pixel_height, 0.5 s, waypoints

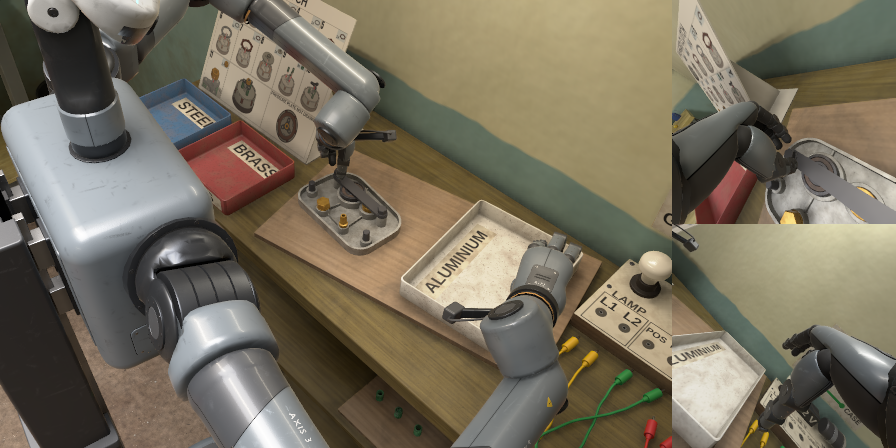R 308 774 633, 31 85 42, 37 -52 77, 96, tips 17 -13 122, 29 106 123, 6 107 125, -18 107 121. L 23 897 1028, -1 100 1, 11 1 -99, 24, tips 17 -27 124, 25 -67 125, 6 -67 124, -13 -40 67. Camera 969, 1 72 70, 100 -2 0

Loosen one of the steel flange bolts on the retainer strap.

R536282196500500500500t500500500i500500500m500500500r500500500 L337165073499596500501t500500500i500500500m500499500r500500499
